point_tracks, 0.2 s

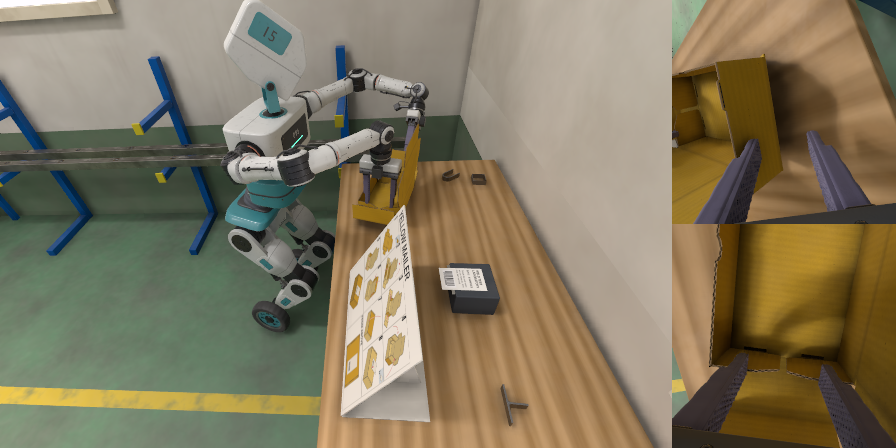R 153 -79 1210, 6 76 65, 92 20 -33, 77. L 295 -287 1428, -18 98 5, 32 1 95, 50. Base. Camera 820, -7 -75 -65
0: (379.3, 171.0, 1.132)
1: (365.5, 197.9, 1.226)
2: (392.1, 202.8, 1.194)
10: (412.1, 124.6, 1.421)
11: (407.5, 155.2, 1.461)
12: (405.3, 151.8, 1.395)
base: (0.000, 0.000, 0.000)

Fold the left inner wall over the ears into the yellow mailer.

0: (380.0, 174.9, 1.140)
1: (365.6, 200.9, 1.234)
2: (392.3, 206.3, 1.204)
10: (410.4, 128.9, 1.394)
11: (405.7, 159.9, 1.435)
12: (403.4, 156.7, 1.368)
